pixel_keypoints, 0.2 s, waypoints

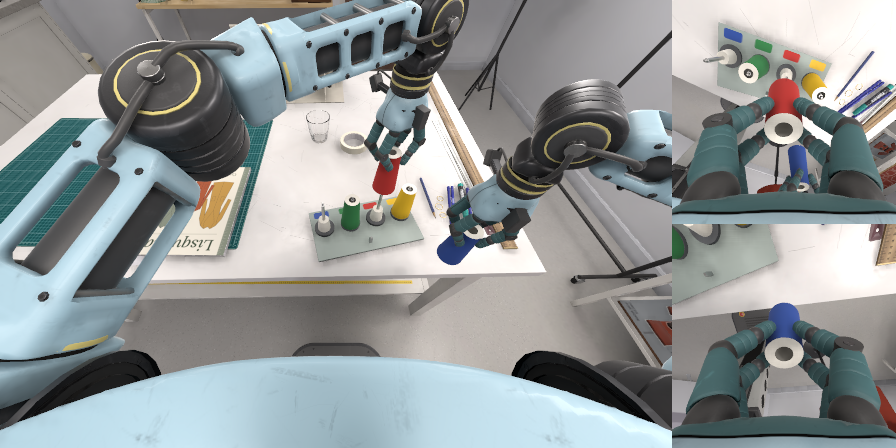R 248 17 418, 0 54 84, 100 7 -5, 16, tips 19 -16 131, 19 17 130, -19 18 130, -19 -18 130. L 113 -137 461, 0 55 84, 86 -42 27, 19, tips 18 17 130, 19 -18 130, -19 -18 130, -19 18 130. Base. Head 0 57. Camera 557, 0 -54 -84

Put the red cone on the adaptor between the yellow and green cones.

R673449499625511498637513500t500507497i502484494m502486495r502518493 L567320538557401526548406536t500495498i503512496m503512495r503485494 B500500500
